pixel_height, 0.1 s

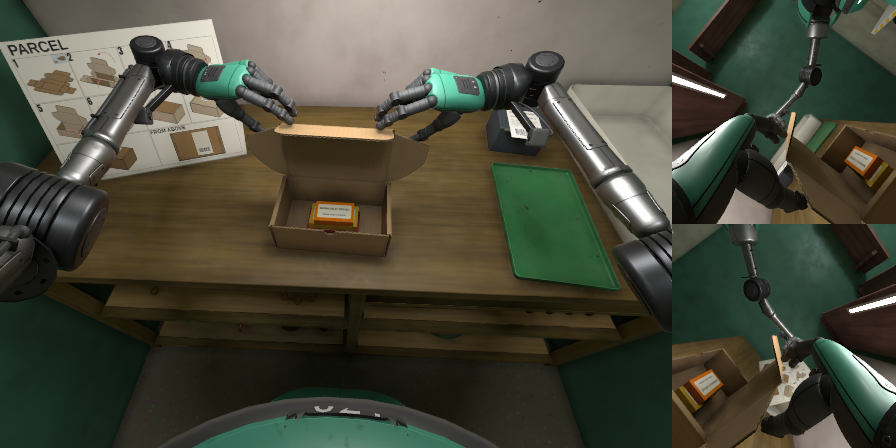R 110 331 436, -69 72 11, -72 -64 -27, 80, tips 15 0 124, 23 94 125, 6 94 126, -10 40 66, -21 39 59. L -112 330 456, 70 72 -2, -65 64 40, 80, tips 15 1 125, 24 -94 126, 6 -94 126, -10 -40 66, -21 -39 59. Base. Head 3 50. Camera 540, 0 82 58, 100 0 0

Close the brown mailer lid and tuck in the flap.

R398130208500500500499t500500500i500499500m500500500l501500500 L274123209500500500499t500500500i500500500m500500500r500500500l500500500 B500500500
